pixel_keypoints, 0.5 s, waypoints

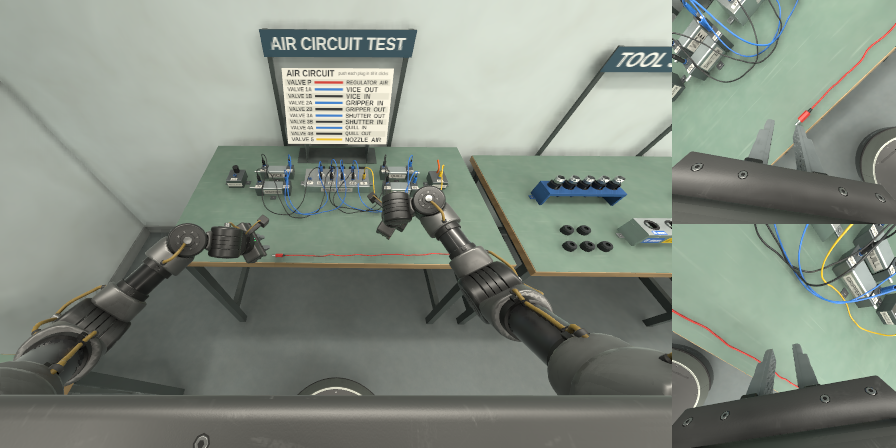R 182 9 831, 13 23 97, 55 -83 13, 25. L -238 62 797, 14 9 99, 51 85 -15, 28. Base. Head 0 52. Camera 775, 0 -62 -78

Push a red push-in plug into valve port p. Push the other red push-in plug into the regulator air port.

R586514569597531532596512536 L442536575439547559440528559
